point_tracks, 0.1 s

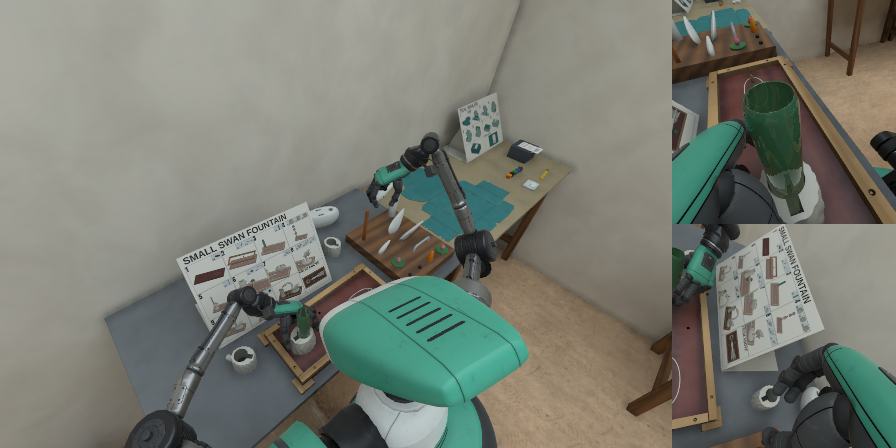R 147 -66 995, -3 74 67, -100 0 -6, 31, tips 15 23 125, 23 69 125, 6 70 125, -10 40 66, -22 39 60. L -97 320 934, 29 90 33, -74 43 -51, 83, tips 15 3 125, 24 -95 125, 7 -95 126, -10 -40 62, -22 -39 56. Base. Camera 889, 4 -74 -67
0: (388.4, 168.1, 0.915)
1: (391.0, 201.4, 0.997)
2: (374.5, 201.4, 0.994)
3: (0.015, 0.023, 0.125)
4: (0.023, 0.069, 0.125)
5: (0.006, 0.070, 0.125)
6: (-0.010, 0.040, 0.066)
7: (-0.022, 0.039, 0.060)
10: (287.0, 299.5, 0.895)
11: (286.7, 344.6, 0.908)
12: (315.1, 323.1, 0.961)
13: (0.015, 0.003, 0.125)
14: (0.024, -0.095, 0.125)
15: (0.007, -0.095, 0.126)
16: (-0.010, -0.040, 0.062)
17: (-0.022, -0.039, 0.056)
base: (0.000, 0.000, 0.000)

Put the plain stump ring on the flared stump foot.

7: (-0.021, 0.039, 0.060)
10: (287.0, 299.4, 0.895)
11: (286.7, 344.6, 0.908)
12: (315.1, 323.1, 0.961)
13: (0.015, 0.002, 0.125)
16: (-0.010, -0.040, 0.065)
17: (-0.021, -0.039, 0.058)
